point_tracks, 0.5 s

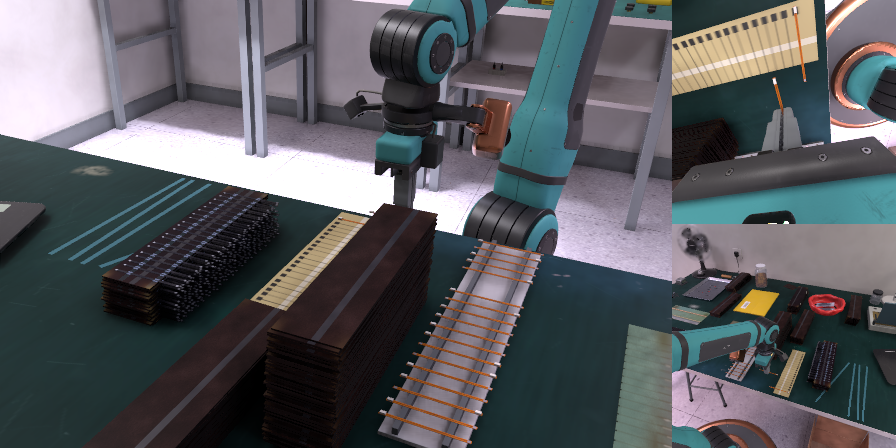R 92 -15 920, 0 89 46, 43 -41 81, 2. Camera 470, 1 -88 -47
0: (407.2, 127.9, 0.866)
1: (399.8, 215.0, 0.912)
2: (405.4, 208.5, 0.929)

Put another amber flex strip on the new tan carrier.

0: (369.4, 138.1, 0.923)
1: (363.6, 218.9, 0.971)
2: (368.9, 213.3, 0.987)
